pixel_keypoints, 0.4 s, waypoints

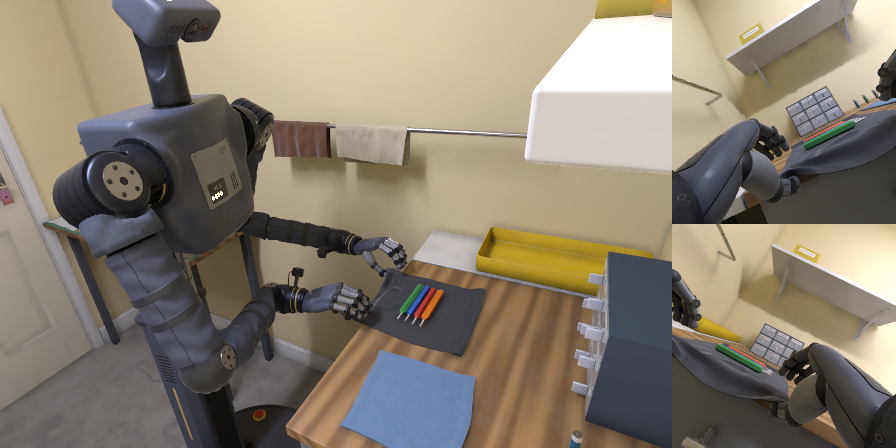R 60 210 960, 84 53 11, 48 -64 -61, 37, tips 15 21 124, 21 73 125, 4 73 125, -13 73 122, -27 75 109. L 160 128 1110, 63 73 -27, -46 63 62, 39, tips 15 -19 124, 21 -73 125, 4 -73 125, -12 -73 122, -27 -75 109. Base. Camera 768, -8 -89 -44

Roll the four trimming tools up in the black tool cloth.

R481592503519636498528624508t501509499i500493499m500496500r500493500l500493500 L527521502550575499560561506t500493500i500507500m500507500r500506500l500507500 B500500500
